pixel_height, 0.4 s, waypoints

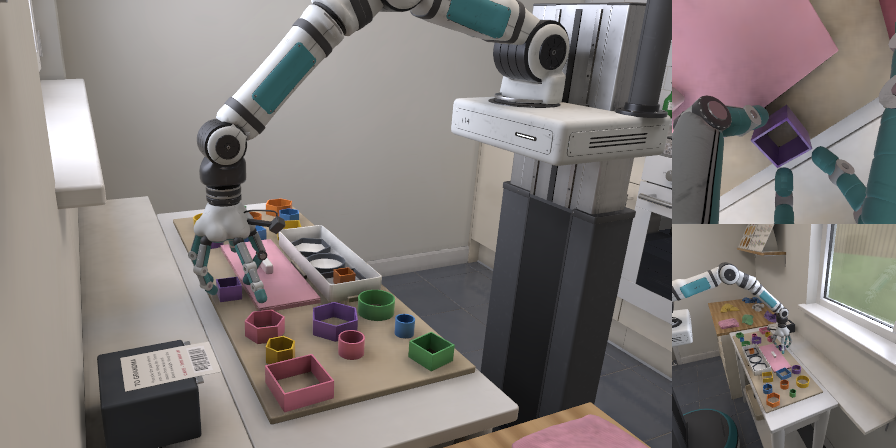R -186 450 944, 0 100 0, -94 0 -35, 55, tips 0 -36 147, 112 -37 129, 21 29 147, -21 29 147, -113 -37 129. Base. Camera 496, 1 34 94, 100 -2 0

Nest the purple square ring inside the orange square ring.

R226281041500500500501t500500500i501500500m500500500r500500500l500500500 B500500500
